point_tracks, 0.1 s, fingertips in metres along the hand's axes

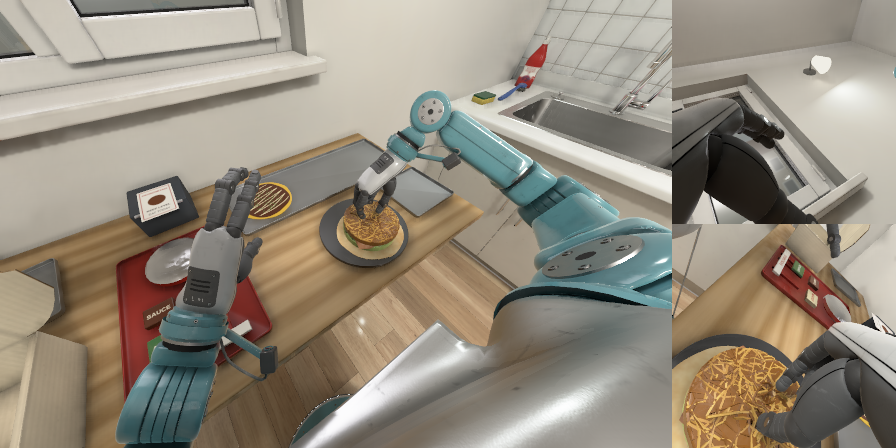R 81 -29 517, 0 66 75, -91 31 -27, 16, tips 15 25 124, 15 68 125, 7 44 74. L -120 -14 324, 10 -60 79, -14 78 61, 96, tips 15 12 123, 21 -106 124, 4 -106 125. Base. Head -34 49. Camera 443, 0 -66 -75
0: (377.3, 166.1, 0.427)
1: (376.7, 208.3, 0.522)
2: (363.3, 212.9, 0.512)
3 thumb: (0.015, 0.025, 0.124)
4 index: (0.015, 0.068, 0.125)
5 middle: (0.007, 0.044, 0.074)
10: (205.7, 279.6, 0.229)
11: (255.5, 242.4, 0.359)
12: (248.3, 176.8, 0.289)
13 thumb: (0.015, 0.012, 0.123)
14 index: (0.021, -0.106, 0.124)
15 middle: (0.004, -0.106, 0.125)
base: (0.000, 0.000, 0.000)
head: (-0.599, 0.849)

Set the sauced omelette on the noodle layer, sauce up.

0: (385.4, 149.2, 0.405)
1: (383.4, 196.4, 0.500)
2: (369.3, 201.0, 0.490)
5 middle: (0.007, 0.044, 0.073)
10: (205.6, 279.7, 0.229)
11: (255.5, 242.4, 0.359)
12: (248.2, 176.8, 0.288)
